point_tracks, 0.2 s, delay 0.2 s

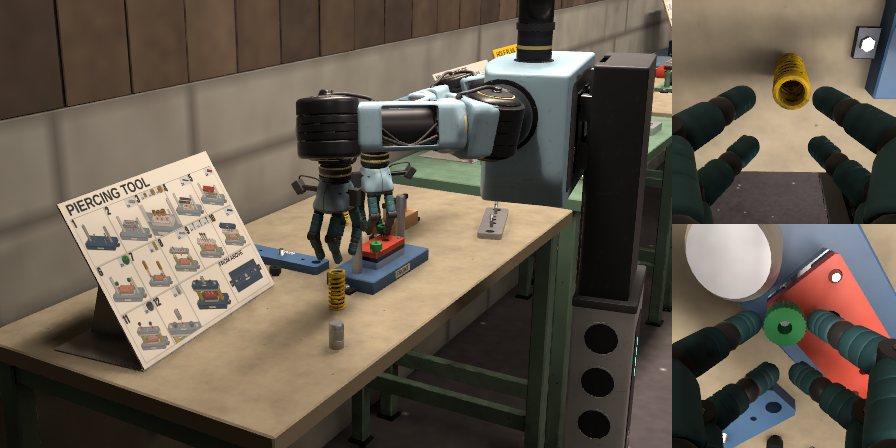R 82 6 1907, 1 95 30, 34 28 -90, 26, tips 18 -21 131, 19 22 131, -19 11 128, -19 -11 128. L 1 49 1662, 2 95 30, 52 -26 81, 33, tips 19 25 131, 19 -25 131, -19 -25 131, -19 25 131. Base. Camera 665, -1 -95 -30
0: (373.9, 170.7, 1.871)
1: (369.7, 222.7, 1.928)
2: (378.0, 228.9, 1.887)
3: (0.018, -0.021, 0.131)
4: (0.019, 0.022, 0.131)
5: (-0.019, 0.011, 0.128)
6: (-0.019, -0.011, 0.128)
10: (334.6, 186.5, 1.626)
11: (343.1, 245.3, 1.684)
12: (328.0, 253.6, 1.641)
13: (0.019, 0.025, 0.131)
14: (0.019, -0.025, 0.131)
15: (-0.019, -0.025, 0.131)
16: (-0.019, 0.025, 0.131)
base: (0.000, 0.000, 0.000)

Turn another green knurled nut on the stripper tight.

0: (379.9, 172.2, 1.860)
1: (369.0, 226.5, 1.904)
2: (390.5, 228.5, 1.889)
4: (0.019, 0.021, 0.131)
5: (-0.019, 0.021, 0.131)
6: (-0.019, -0.021, 0.130)
10: (334.7, 186.5, 1.626)
11: (343.3, 245.3, 1.684)
12: (328.0, 253.6, 1.640)
13: (0.018, 0.025, 0.131)
15: (-0.019, -0.024, 0.131)
